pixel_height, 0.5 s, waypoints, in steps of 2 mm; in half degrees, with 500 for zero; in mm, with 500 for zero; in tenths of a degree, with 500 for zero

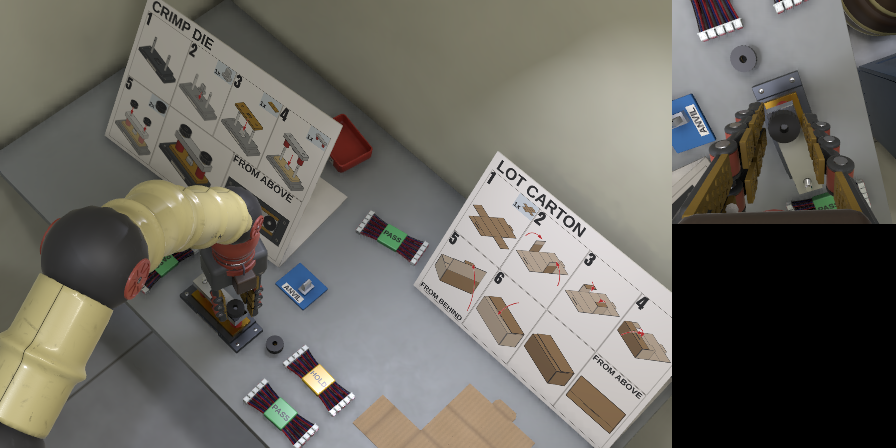R -68 1620 811, 0 100 0, -89 -1 -46, 35. Base. Camera 2489, 5 86 51, 100 -6 0

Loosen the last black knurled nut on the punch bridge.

R234304435500583499481
